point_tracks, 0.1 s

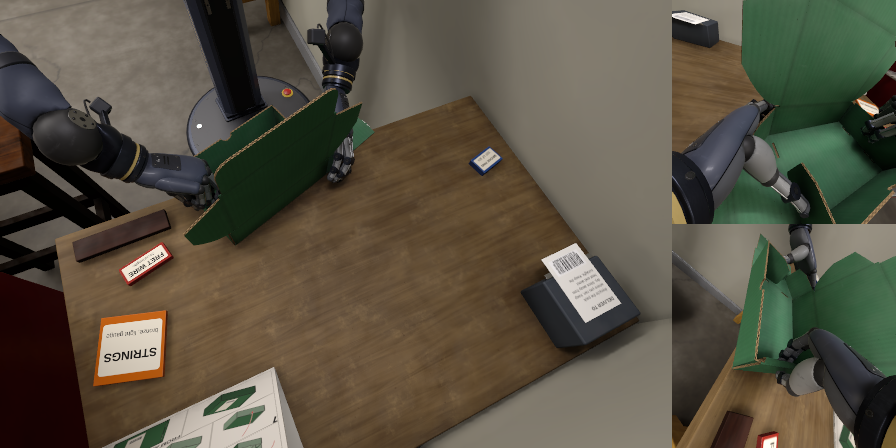R -244 -38 639, 4 59 80, 94 -28 17, 5, tips 14 39 122, 22 56 123, 7 63 124, -10 42 57, -22 41 52. L -58 -142 704, -67 67 33, -60 -75 28, 96, tips 15 32 111, 21 -124 112, 4 -124 114, -13 -124 110, -29 -120 89. Base. Camera 631, 5 -39 -92
0: (173.8, 151.9, 0.542)
1: (193.4, 204.0, 0.637)
2: (207.5, 200.1, 0.641)
3: (0.014, 0.039, 0.122)
4: (0.022, 0.056, 0.123)
5: (0.007, 0.063, 0.124)
6: (-0.010, 0.042, 0.057)
7: (-0.022, 0.041, 0.052)
10: (346.9, 105.5, 0.665)
11: (289.4, 132.6, 0.720)
12: (323.2, 172.6, 0.688)
13: (0.015, 0.032, 0.111)
14: (0.021, -0.124, 0.112)
15: (0.004, -0.124, 0.114)
16: (-0.013, -0.124, 0.110)
17: (-0.029, -0.120, 0.089)
base: (0.000, 0.000, 0.000)

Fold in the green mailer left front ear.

0: (174.3, 152.2, 0.543)
1: (195.3, 203.7, 0.638)
2: (206.4, 200.7, 0.641)
3: (0.020, 0.069, 0.106)
4: (0.021, 0.045, 0.118)
5: (0.005, 0.043, 0.115)
6: (-0.010, 0.043, 0.056)
7: (-0.021, 0.041, 0.052)
10: (347.1, 105.3, 0.666)
11: (289.7, 132.4, 0.721)
12: (323.6, 172.4, 0.688)
13: (0.016, 0.033, 0.110)
14: (0.022, -0.124, 0.112)
